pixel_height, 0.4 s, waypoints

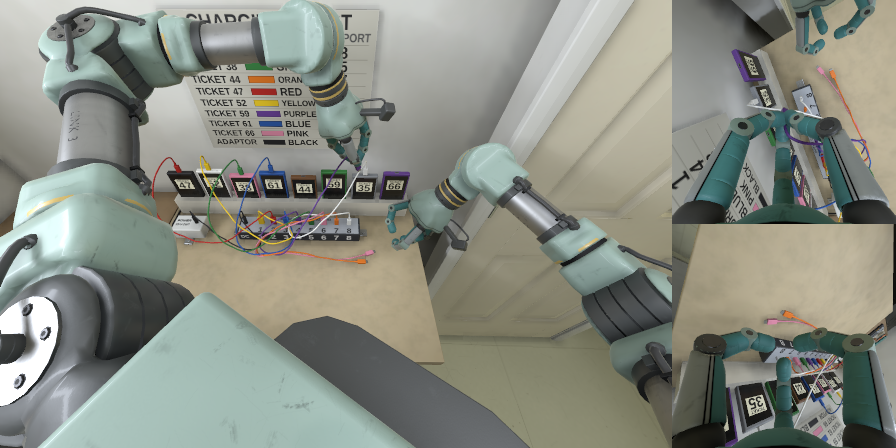R 139 494 366, -52 86 -2, -85 -52 -8, 23, tips 0 -20 133, 17 10 133, -17 10 132. L 42 333 458, 33 93 14, 11 11 -99, 0, tips 0 7 147, 4 -2 145, -8 -6 147. Base. Head 33 50. Camera 598, 0 77 64, 100 0 0

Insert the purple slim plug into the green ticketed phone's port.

R378241091504490456501t500501499i500500500m501499500 L336141250483463531501t500487493i487508490m516511488 B500500500 E499500
